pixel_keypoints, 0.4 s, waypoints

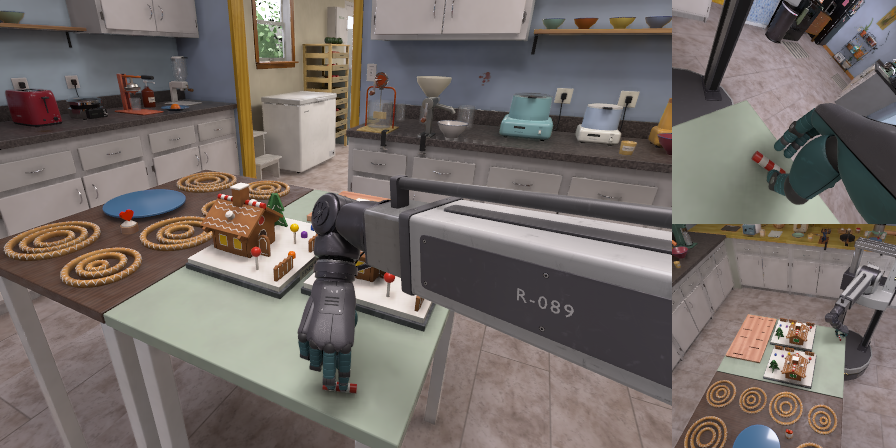R 4 220 566, -1 91 42, -13 41 -90, 24, tips 15 28 122, 24 67 123, 6 67 123, -9 31 78, -19 32 71. Base. Camera 452, 1 -91 -41

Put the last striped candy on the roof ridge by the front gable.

R504630509505713502501742514t501507498i500497499m500498499r500500497l501500498
